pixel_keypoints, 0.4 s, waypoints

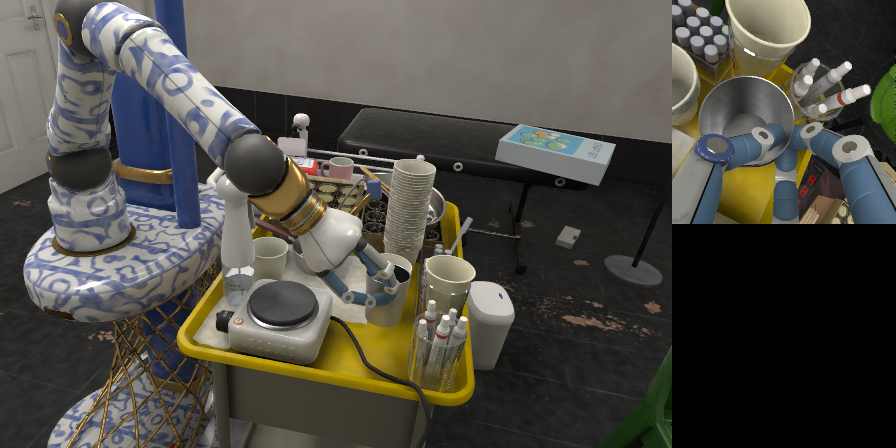R 68 96 663, 67 67 31, -10 50 -86, 0, tips 0 -8 146, 6 4 145, -5 5 145. Camera 1425, 6 -88 -48

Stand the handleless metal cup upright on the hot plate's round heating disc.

R435473472497545500497568481t500520488i480486484m519484484
